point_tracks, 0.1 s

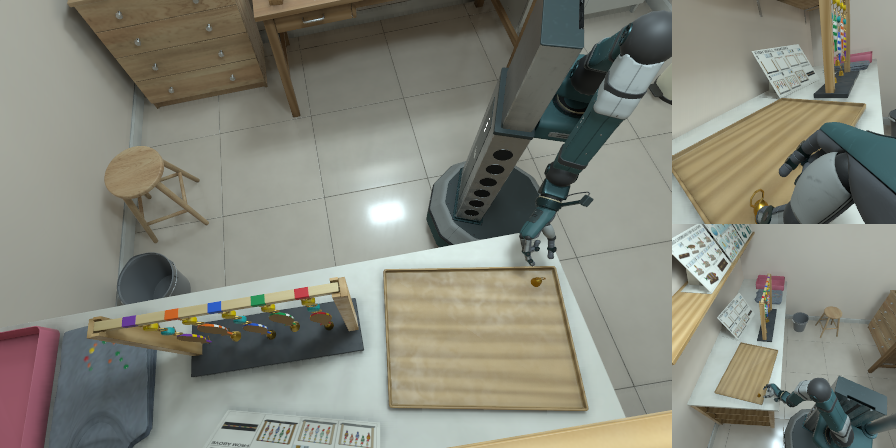R 568 95 1037, 32 91 25, -94 35 -5, 24, tips 15 20 124, 15 74 125, 6 43 74. Base. Camera 1908, -10 -40 -91
0: (531.7, 217.4, 1.007)
1: (547.3, 254.4, 1.038)
2: (532.8, 260.0, 1.036)
3: (0.015, 0.020, 0.124)
4: (0.015, 0.074, 0.125)
5: (0.006, 0.043, 0.074)
base: (0.000, 0.000, 0.000)

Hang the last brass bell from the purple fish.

0: (531.6, 217.9, 1.008)
1: (547.2, 254.9, 1.039)
2: (532.7, 260.4, 1.037)
4: (0.015, 0.075, 0.125)
